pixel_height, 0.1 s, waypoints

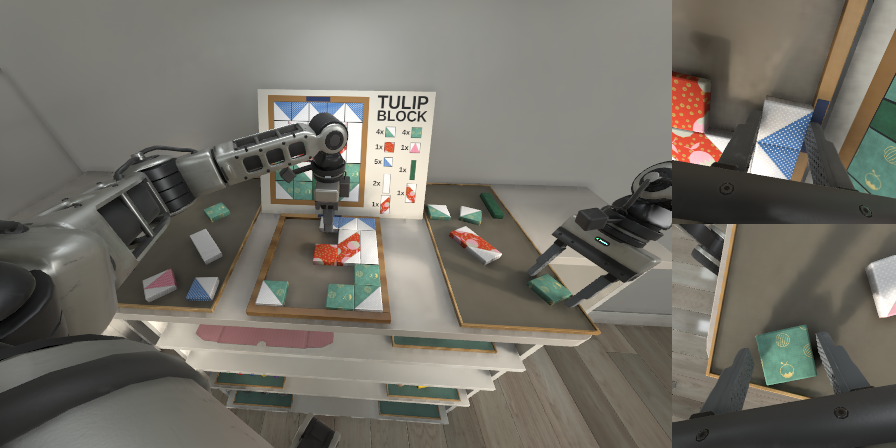R 402 381 256, -34 93 -13, -36 0 93, 61. L -16 381 439, 0 100 0, 6 0 100, 43. Base. Head 29 42. Camera 411, 0 67 74, 100 0 0

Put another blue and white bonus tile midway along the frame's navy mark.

R553283030500500500475 L329219029500501499513 B500500500 E497500
